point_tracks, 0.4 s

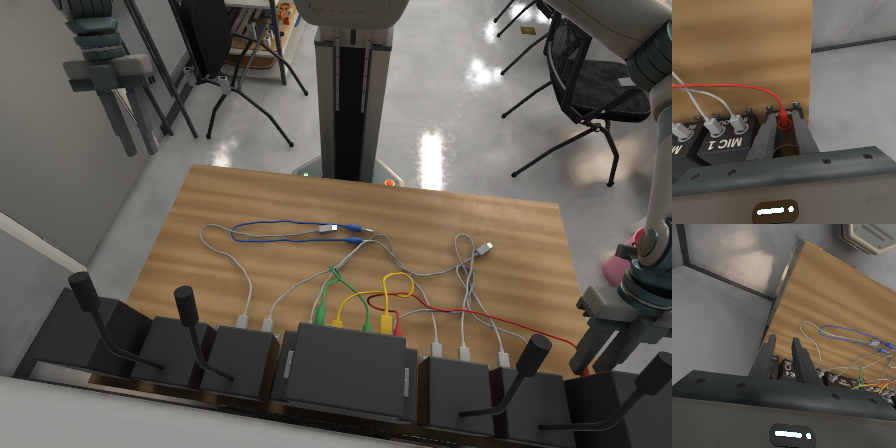R -394 -153 679, 5 83 55, 99 -10 6, 30. L 445 251 589, -6 83 55, 99 12 -7, 30. Base. Camera 693, 0 -52 -85
0: (115.7, 84.6, 0.613)
1: (127.5, 148.5, 0.678)
2: (152.8, 146.3, 0.681)
10: (624.6, 319.7, 0.523)
11: (602.9, 367.9, 0.588)
12: (573.4, 363.7, 0.591)
base: (0.000, 0.000, 0.000)

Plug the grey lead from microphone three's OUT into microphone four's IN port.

0: (162.6, 109.1, 0.618)
1: (182.4, 171.2, 0.682)
2: (205.5, 160.8, 0.696)
10: (630.4, 265.4, 0.513)
11: (607.1, 320.9, 0.577)
12: (576.9, 316.2, 0.581)
